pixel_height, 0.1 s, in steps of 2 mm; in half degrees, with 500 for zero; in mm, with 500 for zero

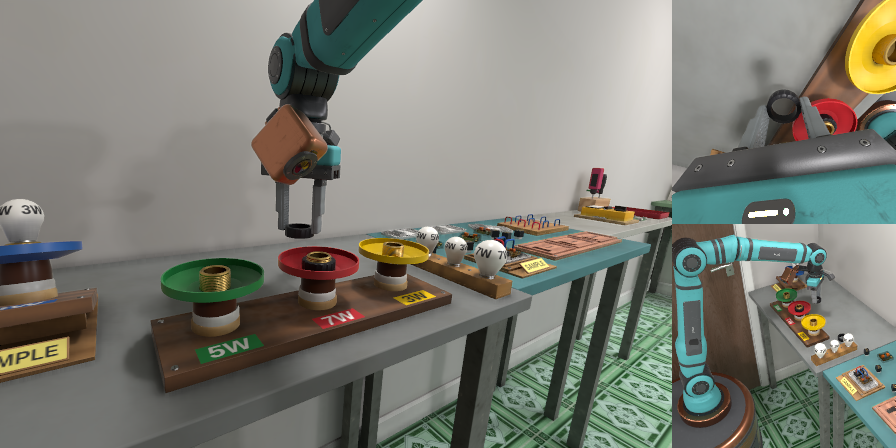R -51 113 515, 0 100 0, 96 0 -27, 44. Camera 978, 1 21 98, 100 -5 0

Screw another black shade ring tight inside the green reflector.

R274219441499467501494
